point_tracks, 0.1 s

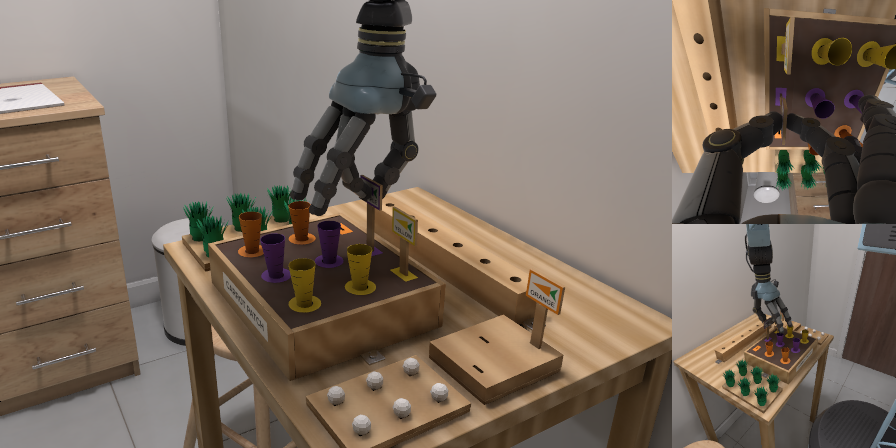R 48 -55 858, -5 92 39, -86 16 -48, 0, tips 0 -12 175, 30 98 176, 0 10 178, -30 94 176. Camera 472, 0 -91 -42
0: (376.6, 95.3, 0.811)
1: (376.3, 182.0, 0.862)
2: (364.1, 183.9, 0.853)
3: (0.000, -0.012, 0.175)
4: (0.030, 0.098, 0.176)
5: (0.000, 0.010, 0.178)
6: (-0.030, 0.094, 0.176)

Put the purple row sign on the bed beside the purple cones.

0: (376.6, 96.6, 0.811)
1: (376.4, 183.2, 0.863)
2: (364.1, 185.1, 0.853)
3: (0.000, -0.004, 0.172)
4: (0.030, 0.098, 0.175)
5: (0.000, -0.004, 0.171)
